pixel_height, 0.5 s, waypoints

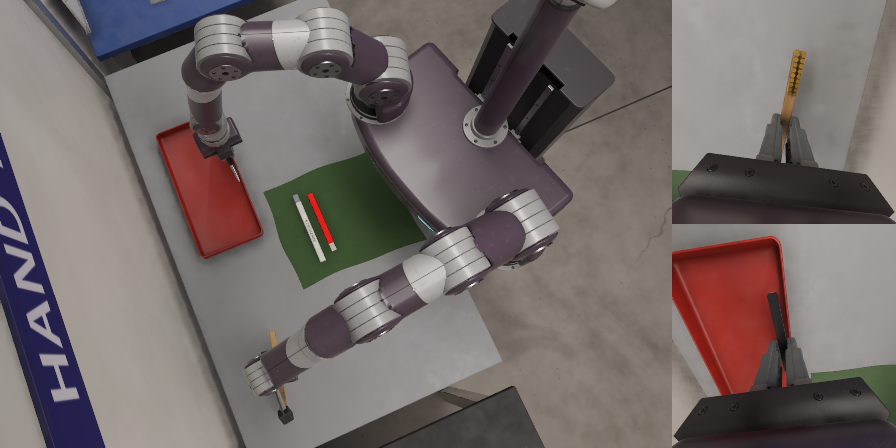R -281 1391 488, -1 100 0, 90 1 45, 12. L -145 1392 -23, 1 100 1, -98 1 -19, 12. Base. Camera 1462, -1 98 22, 100 1 0

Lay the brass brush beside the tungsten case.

R225150073500500500488 L278370072500500500488 B408499398
